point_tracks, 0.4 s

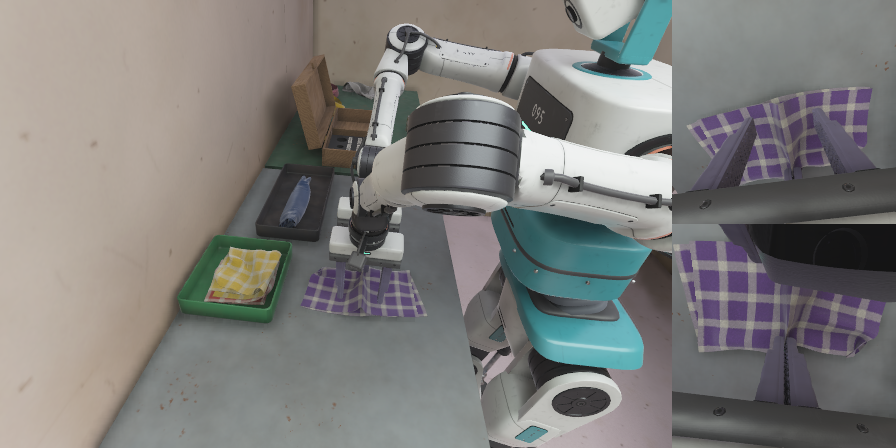R 63 95 871, -4 81 58, -99 -10 7, 2. L 51 144 783, -3 72 69, -99 -11 8, 71. Base. Camera 624, 4 -81 -58
0: (367.2, 221.7, 0.801)
1: (367.2, 264.6, 0.870)
2: (357.5, 263.6, 0.872)
10: (364.3, 253.8, 0.700)
11: (337.8, 289.6, 0.786)
12: (381.5, 295.2, 0.779)
base: (0.000, 0.000, 0.000)

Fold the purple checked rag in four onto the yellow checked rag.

0: (367.7, 217.9, 0.796)
1: (368.2, 261.4, 0.865)
2: (357.6, 260.3, 0.866)
10: (364.2, 253.9, 0.700)
11: (337.8, 289.7, 0.786)
12: (381.5, 295.2, 0.779)
base: (0.000, 0.000, 0.001)
